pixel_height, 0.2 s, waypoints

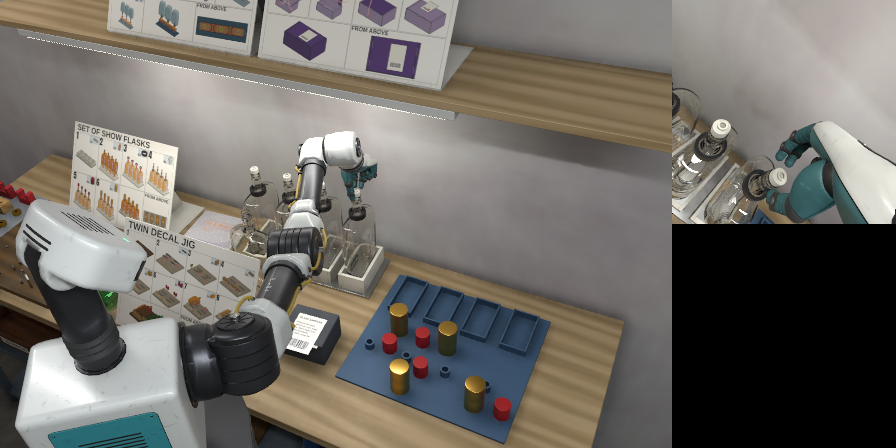R -33 1022 1332, 0 100 0, 30 0 95, 36, tips 15 21 124, 24 72 126, 7 72 125, -10 40 62, -22 40 57. Base. Camera 1328, -5 65 76, 100 8 0

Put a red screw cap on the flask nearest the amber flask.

R355183323500500500511t500495500i500504500m500506500r500500502l501499502 B500500500
